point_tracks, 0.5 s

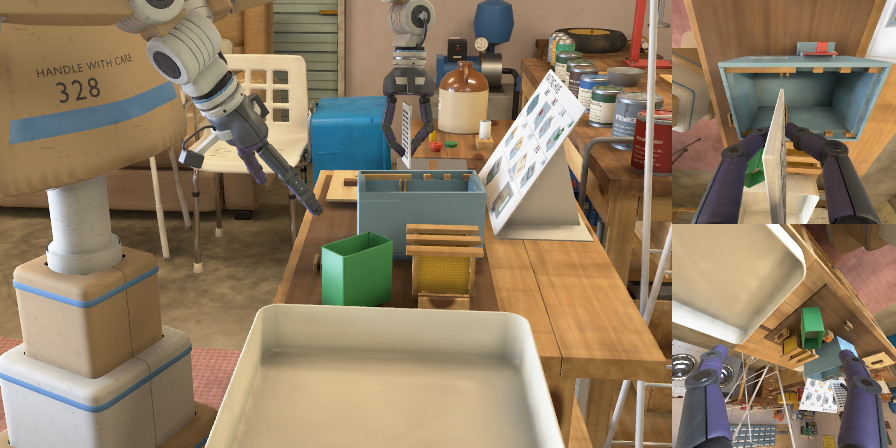R -68 -46 1094, 46 68 57, -53 -30 79, 126, tips 0 -74 146, 0 74 147. L 130 -138 1514, -2 98 19, 100 1 4, 0, tips 0 6 146, 0 -8 146. Base. Camera 608, 0 -94 -35
0: (235.8, 120.4, 1.026)
1: (311.6, 204.0, 1.036)
2: (258.4, 174.7, 1.152)
3: (0.000, -0.074, 0.146)
4: (0.000, 0.074, 0.147)
10: (407.8, 81.6, 1.491)
11: (410.9, 147.9, 1.514)
12: (400.1, 147.7, 1.514)
13: (0.000, 0.006, 0.146)
14: (0.000, -0.008, 0.146)
base: (0.000, 0.000, 0.000)

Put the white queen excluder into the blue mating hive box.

0: (235.6, 120.2, 1.026)
1: (311.4, 203.8, 1.036)
2: (258.2, 174.5, 1.152)
10: (407.7, 102.5, 1.493)
11: (410.3, 166.7, 1.532)
12: (399.5, 166.5, 1.532)
13: (0.000, -0.008, 0.138)
14: (0.000, 0.015, 0.133)
